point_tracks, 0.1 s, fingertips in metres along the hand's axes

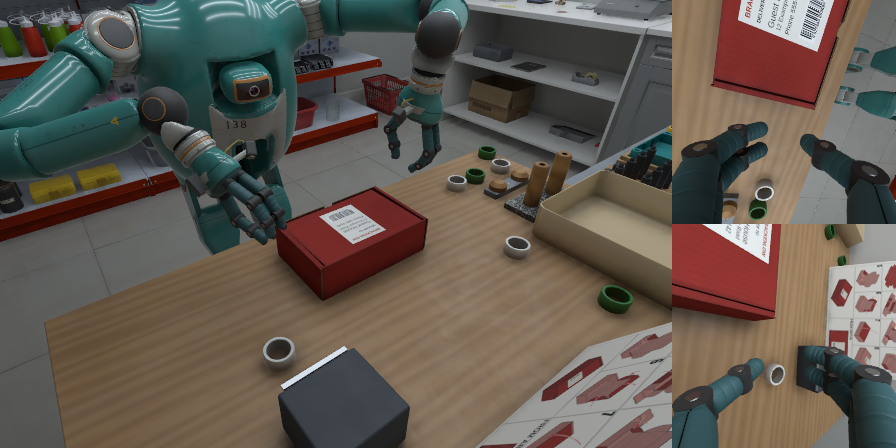R -109 10 650, 64 76 11, 48 -29 -82, 40, tips 0 -29 145, 12 28 147, -12 28 147. L 141 -133 835, -11 74 66, -73 -51 45, 32, tips 0 25 146, 12 -24 147, -12 -24 147. Base. Camera 1335, -2 -82 -58
0: (213.6, 170.0, 0.637)
1: (258.9, 234.7, 0.675)
2: (272.2, 224.0, 0.626)
3 thumb: (0.000, -0.029, 0.145)
4 index: (0.012, 0.028, 0.147)
5 middle: (-0.012, 0.028, 0.147)
10: (420.1, 100.5, 0.755)
11: (395.1, 150.9, 0.847)
12: (416.0, 162.3, 0.823)
13 thumb: (0.000, 0.025, 0.146)
14 index: (0.012, -0.024, 0.147)
15 middle: (-0.012, -0.024, 0.147)
base: (0.000, 0.000, 0.000)

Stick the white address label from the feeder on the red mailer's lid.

0: (213.7, 170.5, 0.638)
1: (258.9, 235.1, 0.676)
2: (272.3, 224.5, 0.626)
10: (435.6, 94.9, 0.761)
11: (407.3, 145.1, 0.853)
12: (431.8, 157.5, 0.827)
13 thumb: (0.000, 0.029, 0.146)
14 index: (0.012, -0.028, 0.147)
15 middle: (-0.012, -0.028, 0.147)
